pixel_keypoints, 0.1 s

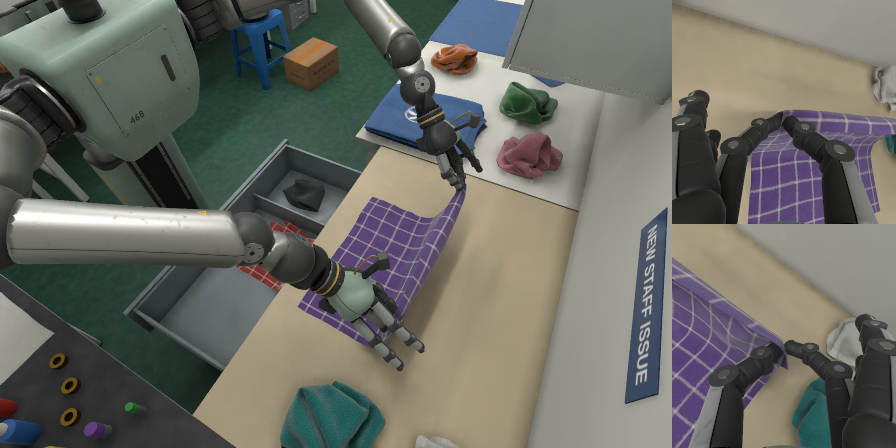R 107 164 645, 76 48 44, 10 58 -81, 0, tips 0 -9 144, 23 78 145, 0 7 145, -23 86 142. L 287 -97 832, 46 87 18, -56 44 -70, 0, tips 0 8 146, 23 -81 144, 0 -7 148, -23 -78 145. Base. Camera 1592, -4 -59 -81

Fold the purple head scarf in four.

R503592518551626515554639516t500520489i500500500m500469480r500500500 L596367510615440510618435509t500473484i500500500m500540472r500500500 B500500500
